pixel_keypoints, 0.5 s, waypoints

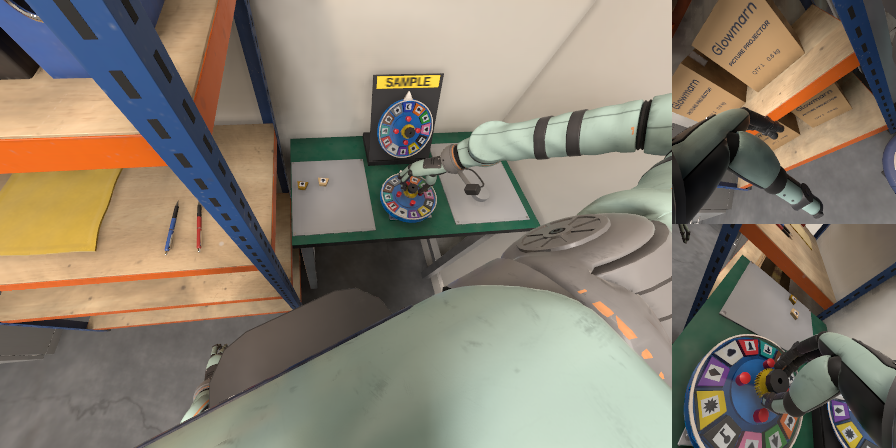R 205 -96 651, -2 45 89, -95 -28 12, 28, tips 12 18 104, 20 59 105, 6 59 105. L -313 405 705, -4 45 89, 42 82 -40, 81, tips 13 10 103, 18 -89 104, 3 -90 105. Base. Camera 905, 4 -45 -89

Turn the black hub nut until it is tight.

R592399500581436519569454480t500500500i500500500 L374712500396736500387681500t500500500i500500500m500500500 B500500500
